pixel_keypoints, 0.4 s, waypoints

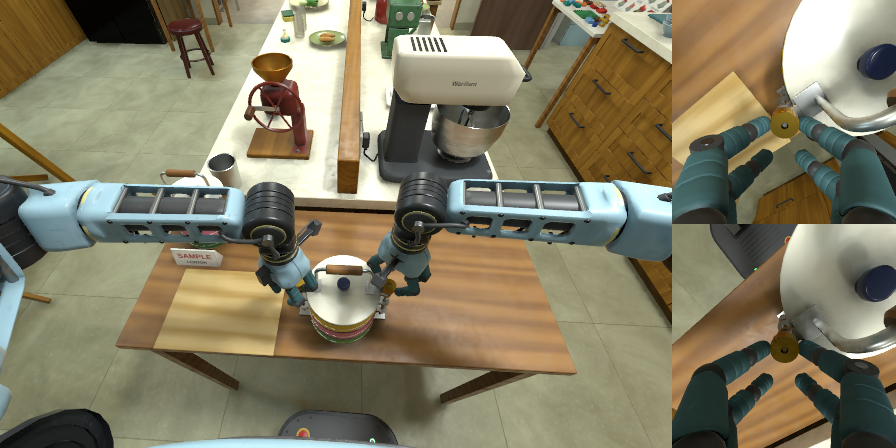R 117 107 568, 0 61 79, -77 -50 39, 24, tips 19 -19 131, 19 20 131, -19 19 131, -19 -19 131. L -88 122 556, 0 61 80, 77 51 -39, 23, tips 19 20 131, 19 -19 131, -19 -19 130, -19 19 130. Base. Head 4 53. Camera 683, 0 -60 -80

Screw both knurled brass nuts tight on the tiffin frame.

R570529501566587504550572498t500503499i500494498m500490498r500510498 L445545500459598508450588493t500470484i500542473m500540476r500460476 E500500
